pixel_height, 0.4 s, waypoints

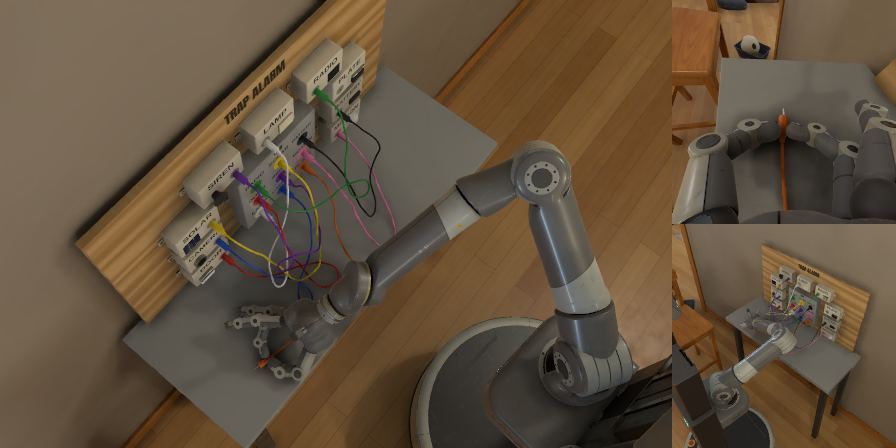R -109 1476 300, -72 54 -44, -60 -15 79, 6, tips 0 -16 158, 30 100 174, 0 13 160, -30 117 163. Base. Camera 1490, 2 92 38, 100 -3 0

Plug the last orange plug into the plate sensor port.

R266355080498502498494t500515491i500494503m500477485r500486509 B500500500
